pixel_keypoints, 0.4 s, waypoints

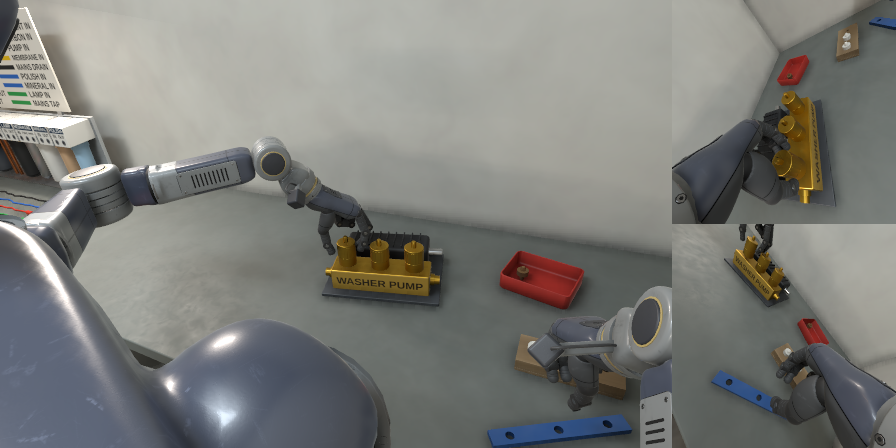R 299 210 561, 11 85 51, 0 -51 86, 27, tips 15 26 124, 24 68 126, 6 68 125, -10 40 67, -21 39 60. L 20 45 879, 11 85 51, -97 19 -12, 43, tips 14 -18 125, 24 -75 126, 6 -76 126, -10 -42 59, -22 -40 54. Base. Camera 594, -11 -85 -51

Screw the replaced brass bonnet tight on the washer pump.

R747638500737762503722721497t500500500i500500500m500500500r500500500l501500500 L503452500498543480520519519t501500500m500500500r499501505l500501505 B500500500
